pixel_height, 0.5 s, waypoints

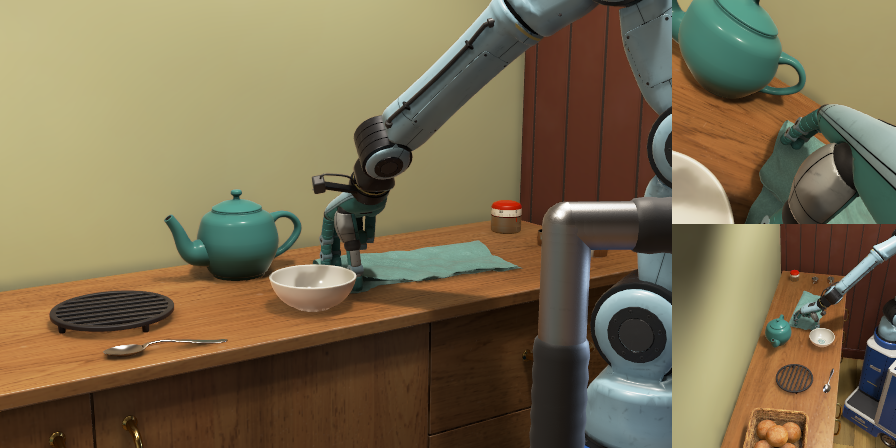R 9 415 1507, -1 100 4, -33 -4 94, 105, tips 18 -5 148, 28 116 150, 8 120 149, -11 48 79, -25 46 71. Camera 433, 0 22 98, 100 1 0

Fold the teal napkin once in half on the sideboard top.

R343271018500500500463t501527501i500485500m500483500r500500496l501500497
